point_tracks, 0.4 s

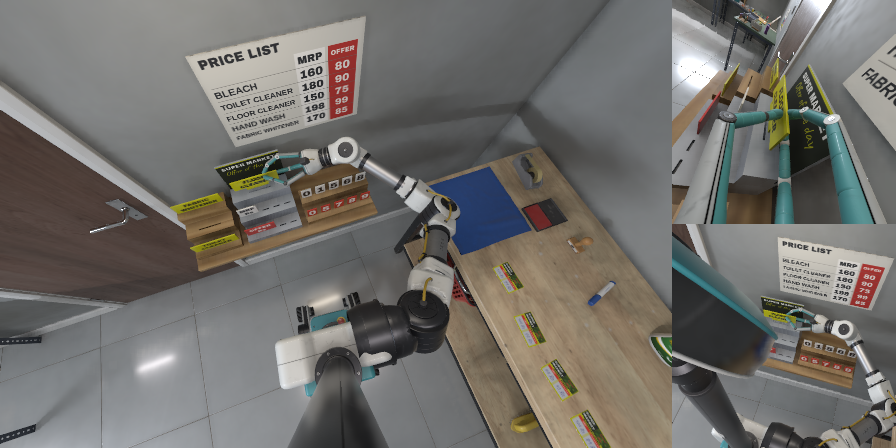R -239 -169 887, -95 21 24, -13 -94 32, 0, tips 0 -7 198, 3 3 199, -3 3 199. Base. Camera 955, 0 -37 -93
0: (297.1, 164.2, 0.858)
1: (265.2, 176.3, 0.883)
2: (264.9, 171.1, 0.890)
3: (0.000, -0.007, 0.198)
4: (0.003, 0.003, 0.199)
5: (-0.003, 0.003, 0.199)
base: (0.000, 0.000, 0.000)

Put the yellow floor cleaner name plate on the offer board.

0: (297.7, 166.6, 0.874)
1: (266.6, 184.9, 0.892)
2: (265.8, 166.8, 0.915)
3: (0.000, 0.021, 0.184)
4: (-0.033, -0.019, 0.176)
5: (0.032, -0.018, 0.176)
